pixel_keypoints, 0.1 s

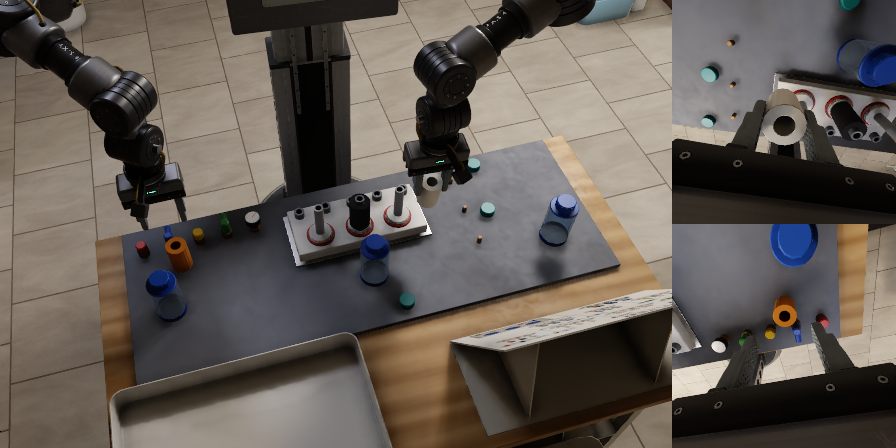R -327 -11 1274, 2 59 80, -96 23 -14, 62. L 183 -73 1300, 2 55 84, -98 18 -10, 42. Base. Camera 1200, -3 -59 -81

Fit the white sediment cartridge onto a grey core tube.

R312429500 L579369498560432500585422501
